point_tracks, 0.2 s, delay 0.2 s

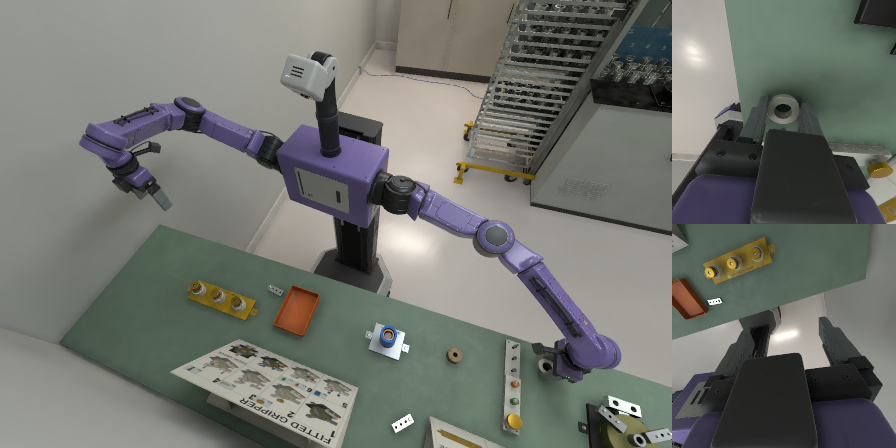R -533 -73 874, 7 58 81, -88 -34 32, 94. L 627 421 879, 6 58 81, -43 75 -50, 45. Base. Camera 1021, -7 -58 -81
0: (126.8, 168.3, 0.777)
1: (166.4, 204.5, 0.856)
2: (139.5, 192.1, 0.892)
10: (572.0, 357.3, 0.781)
11: (547.5, 377.2, 0.862)
12: (549.1, 355.4, 0.895)
base: (0.000, 0.000, 0.000)

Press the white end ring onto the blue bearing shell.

0: (126.7, 168.3, 0.777)
1: (166.3, 204.5, 0.856)
2: (139.5, 192.1, 0.892)
10: (584.4, 351.1, 0.729)
11: (557.0, 371.0, 0.813)
12: (558.7, 351.7, 0.840)
